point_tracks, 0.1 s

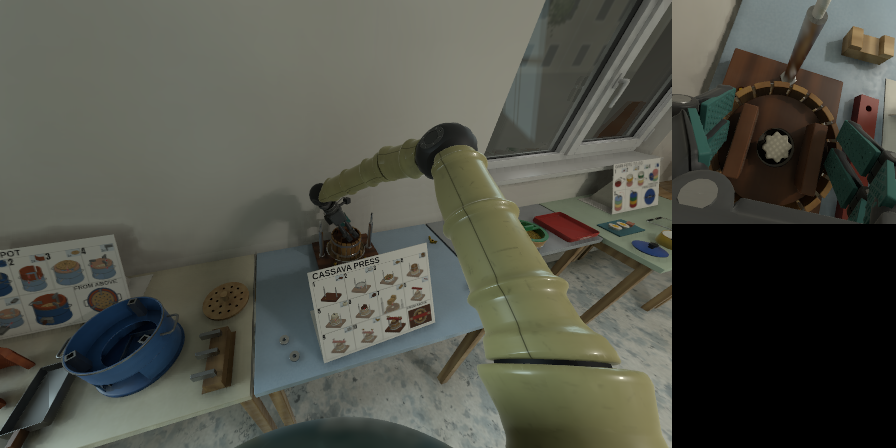R 58 27 995, 50 60 62, 26 58 -77, 94. Base. Camera 779, 0 -80 -60
0: (334.3, 212.0, 0.920)
1: (344.1, 221.7, 1.039)
2: (352.1, 237.1, 0.951)
base: (0.000, 0.000, 0.000)

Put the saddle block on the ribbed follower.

0: (333.5, 208.8, 0.910)
1: (343.5, 218.9, 1.028)
2: (351.5, 234.3, 0.940)
